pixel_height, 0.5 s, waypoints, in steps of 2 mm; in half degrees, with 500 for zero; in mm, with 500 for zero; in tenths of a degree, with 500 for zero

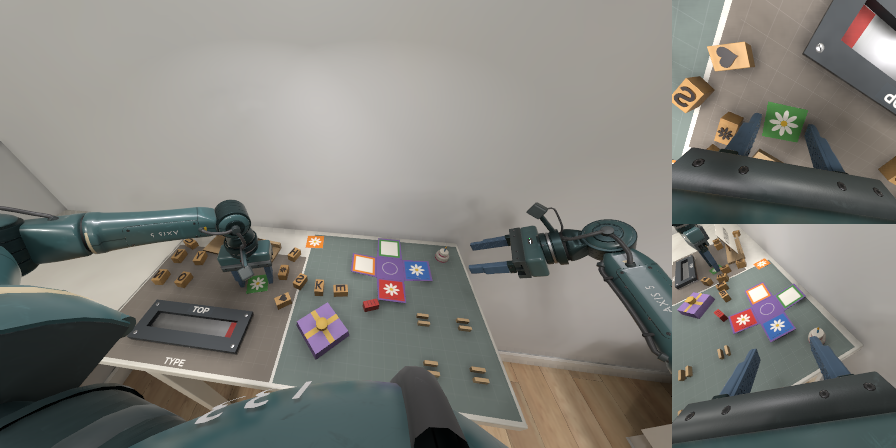R 337 410 357, -70 62 36, 45 0 89, 70. L -209 495 351, 0 100 0, -99 0 -16, 61. Base. Camera 1333, 0 65 76, 100 0 0

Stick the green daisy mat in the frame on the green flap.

R475256462500500500500 L255282413500500503500
